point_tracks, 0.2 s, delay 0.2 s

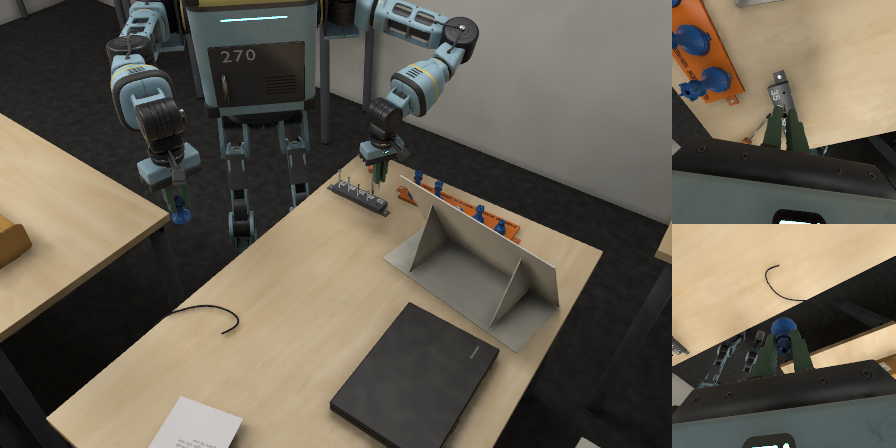R -328 -42 1222, -1 72 69, -77 44 -47, 20. L 121 -129 1644, -2 72 69, -91 27 -31, 8. Base. Camera 1898, 0 -73 -69
0: (167.1, 156.5, 1.139)
1: (186.1, 198.7, 1.232)
2: (169.0, 206.7, 1.213)
10: (381.4, 141.9, 1.562)
11: (373.8, 178.2, 1.640)
12: (382.8, 175.7, 1.649)
base: (0.000, 0.000, 0.000)

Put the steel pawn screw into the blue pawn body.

0: (167.1, 156.6, 1.139)
1: (181.9, 200.8, 1.227)
2: (173.3, 204.8, 1.217)
10: (382.2, 130.7, 1.536)
11: (375.8, 167.7, 1.616)
12: (382.3, 165.9, 1.622)
